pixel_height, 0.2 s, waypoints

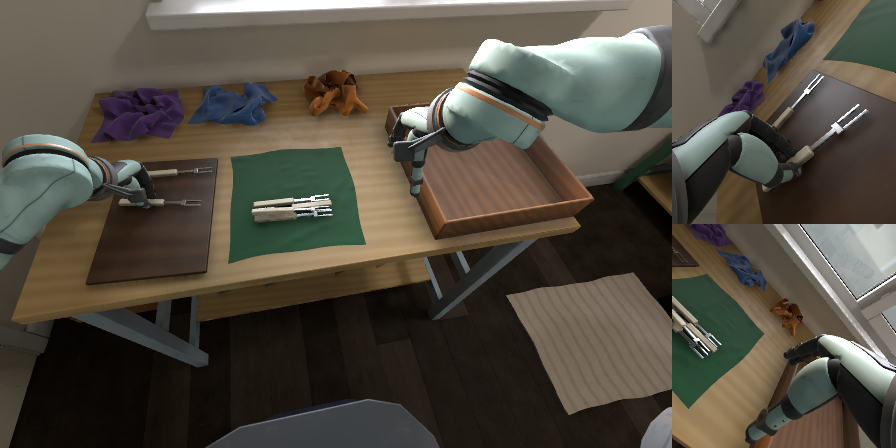R 116 318 313, 0 100 0, -18 0 98, 81, tips 13 -10 103, 18 89 104, 3 90 105. L -334 465 345, 0 100 0, 12 0 -99, 8, tips 12 -27 105, 18 -47 106, 4 -49 105. Base. Camera 488, 4 84 54, 100 -5 0

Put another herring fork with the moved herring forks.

R404163170 L144195033500500500492t502482494i499512495m500505498 B500500500
